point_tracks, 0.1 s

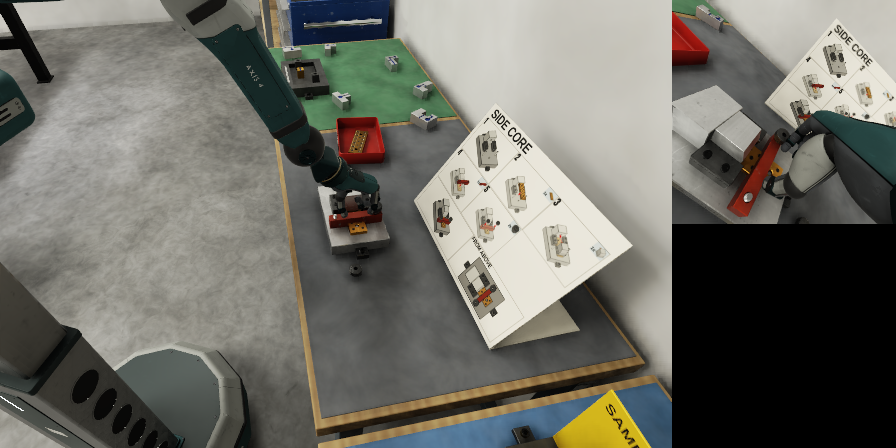R 50 -30 906, -1 67 74, 98 -13 12, 28, tips 15 16 124, 14 75 125, 6 43 74. Base. Camera 710, 0 -69 -72
0: (359.8, 169.1, 0.817)
1: (346.7, 211.1, 0.903)
2: (367.5, 208.5, 0.909)
3: (0.015, 0.016, 0.124)
4: (0.014, 0.075, 0.125)
5: (0.006, 0.043, 0.074)
base: (0.000, 0.000, 0.000)

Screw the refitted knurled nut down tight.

0: (359.0, 164.1, 0.830)
1: (346.0, 205.4, 0.918)
2: (365.9, 202.9, 0.924)
3: (0.015, 0.015, 0.124)
4: (0.015, 0.073, 0.124)
5: (0.006, 0.044, 0.074)
base: (0.000, 0.000, 0.001)
